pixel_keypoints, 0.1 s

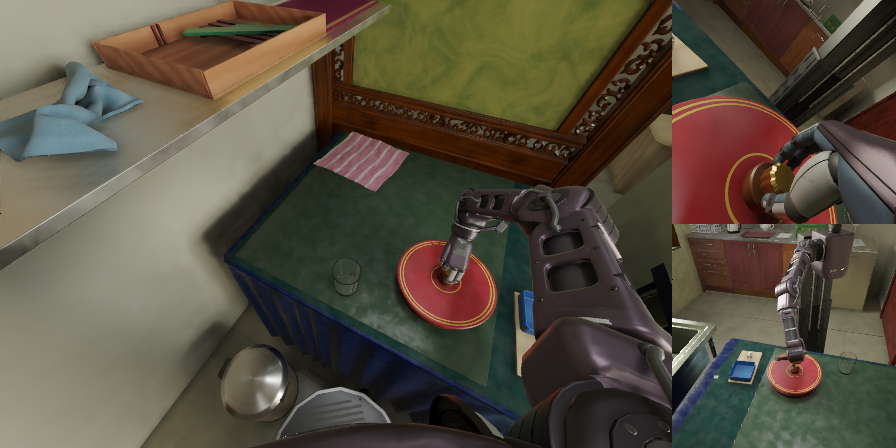R 312 133 693, 0 62 78, -39 72 -57, 27, tips 12 19 105, 21 59 106, 5 59 106, -9 35 47, -19 35 43. Base. Camera 725, 0 -62 -78

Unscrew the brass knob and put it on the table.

R631535501615560503611583498t500496500i500505500m500505500r500500501l500500501
